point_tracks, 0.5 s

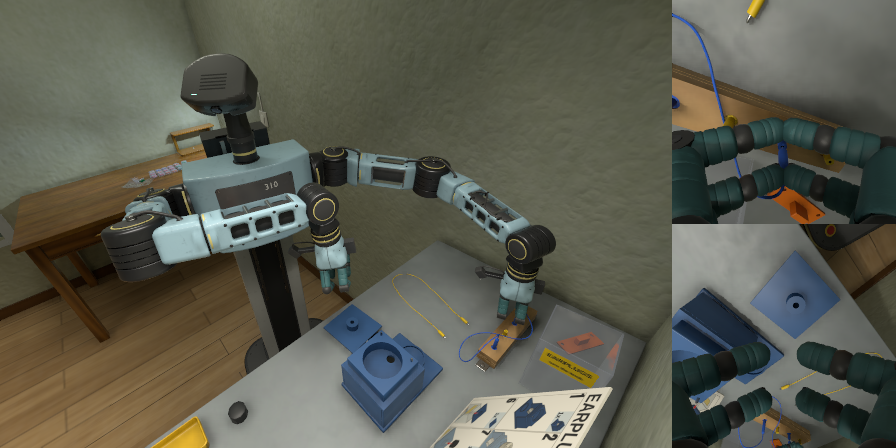R 12 139 707, 22 81 54, 5 -56 83, 15, tips 19 -16 109, 19 16 109, -19 16 109, -19 -16 109. L 429 219 759, 13 81 58, 46 -56 68, 0, tips 19 5 109, 19 -6 109, -19 -6 109, -19 6 109. Base. Camera 697, -8 -83 -55
0: (328.1, 242.9, 0.642)
1: (339.7, 288.9, 0.692)
2: (340.4, 277.8, 0.721)
3: (0.019, -0.016, 0.109)
4: (0.019, 0.016, 0.109)
5: (-0.019, 0.016, 0.109)
6: (-0.019, -0.016, 0.109)
10: (518.3, 277.3, 0.689)
11: (508.1, 308.2, 0.765)
12: (507.5, 314.3, 0.752)
13: (0.019, 0.005, 0.109)
14: (0.019, -0.006, 0.109)
15: (-0.019, -0.006, 0.109)
16: (-0.019, 0.006, 0.109)
base: (0.000, 0.000, 0.000)

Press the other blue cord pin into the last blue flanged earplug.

0: (328.2, 243.0, 0.642)
1: (339.9, 289.0, 0.692)
2: (340.5, 277.9, 0.721)
5: (-0.019, 0.015, 0.108)
10: (517.5, 279.6, 0.693)
11: (507.4, 310.1, 0.770)
12: (506.8, 316.3, 0.756)
13: (0.019, 0.002, 0.107)
14: (0.019, -0.001, 0.106)
15: (-0.019, -0.002, 0.106)
16: (-0.019, 0.003, 0.107)
